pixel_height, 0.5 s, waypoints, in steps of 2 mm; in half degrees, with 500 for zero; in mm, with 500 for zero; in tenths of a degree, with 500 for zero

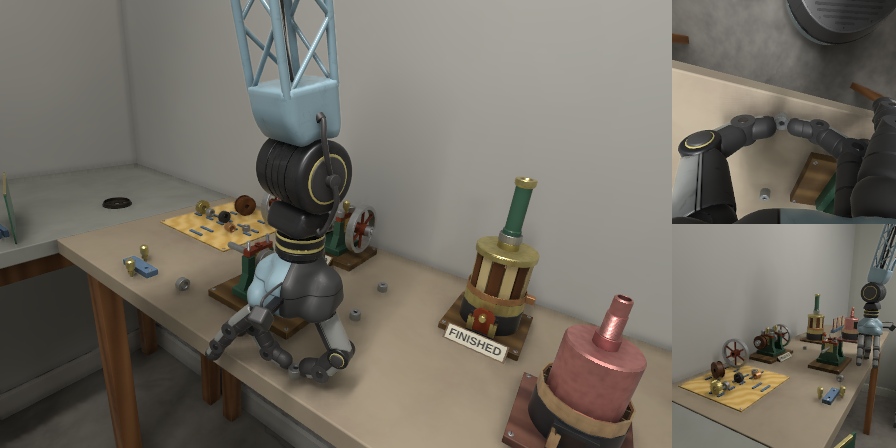R -25 379 419, 1 100 0, -92 1 40, 12, tips 0 -21 158, 30 112 167, 0 14 160, -30 112 166. Base. Camera 1253, 3 36 93, 100 -9 0

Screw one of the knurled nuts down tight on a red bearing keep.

R293364439500500500488t500504498i500485509m500492496r500486508 B500500500
